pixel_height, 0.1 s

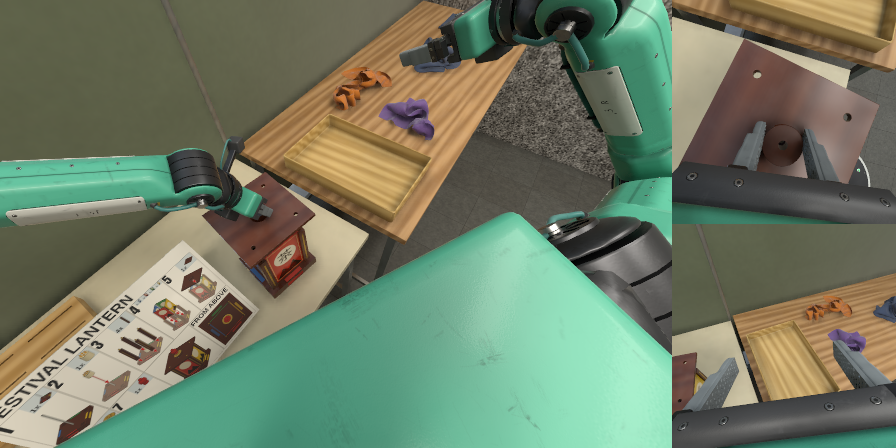R 160 206 482, -40 53 75, 79 -22 57, 110. L -180 510 369, 21 90 38, 88 0 -48, 42. Base. Camera 800, 0 84 54, 100 0 0

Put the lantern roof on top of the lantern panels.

R435037593500500500500 L258207289500500501490 B500500500
